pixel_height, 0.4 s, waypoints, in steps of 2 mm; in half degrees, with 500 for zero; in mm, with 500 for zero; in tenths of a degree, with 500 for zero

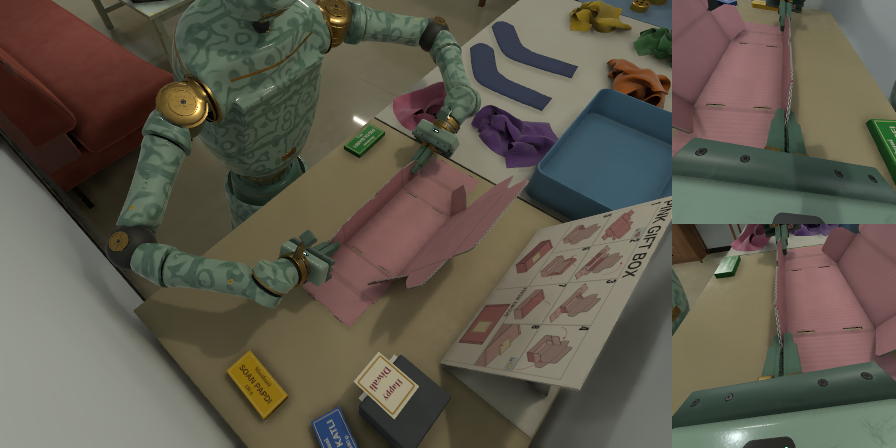R -33 755 461, 56 48 68, 80 -9 -60, 2. L 173 754 690, -62 48 -63, -67 10 74, 2. Base. Camera 1597, -3 82 57, 100 3 0

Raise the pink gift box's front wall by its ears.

R333246420530535539498 L413169420536466533498 B500500500
